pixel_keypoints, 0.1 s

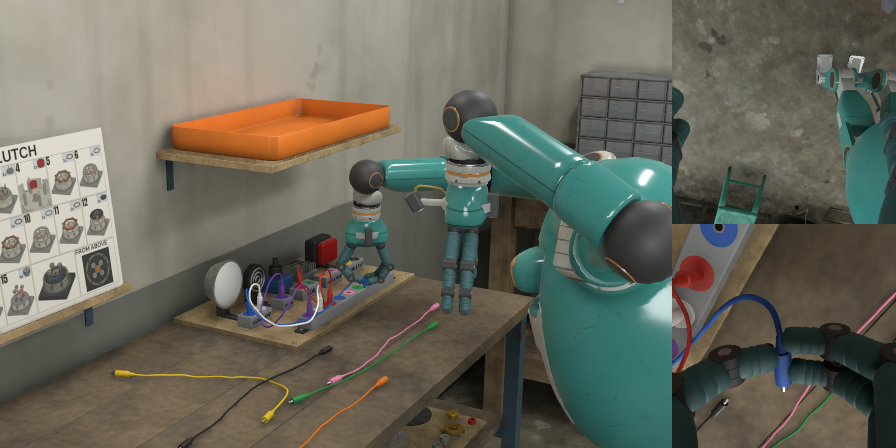R 62 126 2026, 0 95 30, 99 -3 11, 3, tips 0 -12 130, 12 7 130, -12 9 131. L 177 85 1311, 0 96 26, 26 -25 93, 126, tips 0 75 145, 12 -74 147, -12 -74 147. Base. Camera 752, 0 -96 -26

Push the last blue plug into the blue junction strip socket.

R530509493522583503529581504t500515490i500488493m500486492 L629465500 B500500500
